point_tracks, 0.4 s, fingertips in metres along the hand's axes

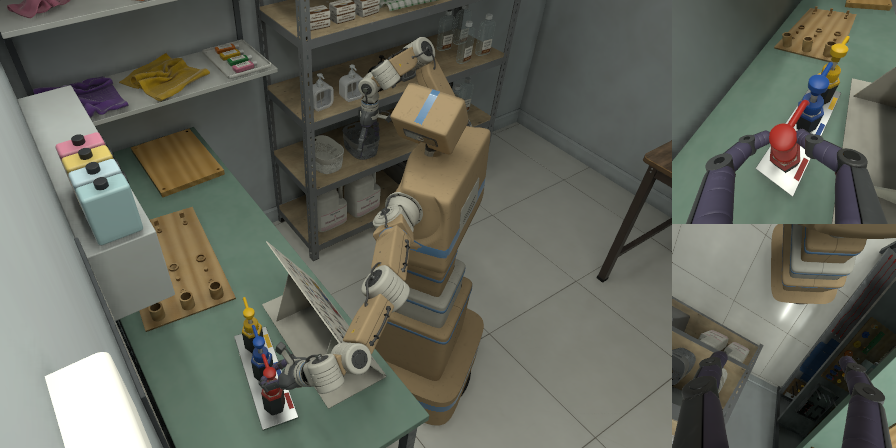R 118 -293 2026, 1 73 68, -46 61 -65, 126, tips 0 -74 146, 0 74 147. L -164 375 1404, -60 20 77, 58 -55 60, 24, tips 0 20 145, 0 -21 146. Base. Camera 1400, -1 -73 -68
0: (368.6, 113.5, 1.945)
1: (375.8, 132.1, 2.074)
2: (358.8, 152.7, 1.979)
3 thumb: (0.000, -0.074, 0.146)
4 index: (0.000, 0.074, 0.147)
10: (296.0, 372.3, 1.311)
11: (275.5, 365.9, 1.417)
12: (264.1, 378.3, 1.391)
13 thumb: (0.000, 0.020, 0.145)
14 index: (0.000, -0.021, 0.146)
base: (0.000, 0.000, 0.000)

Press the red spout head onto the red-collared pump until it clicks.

0: (368.6, 113.4, 1.945)
1: (375.9, 132.1, 2.074)
2: (358.8, 152.7, 1.979)
10: (295.6, 374.7, 1.320)
11: (274.0, 370.1, 1.423)
12: (266.4, 378.4, 1.405)
13 thumb: (0.000, -0.012, 0.128)
14 index: (0.000, 0.023, 0.118)
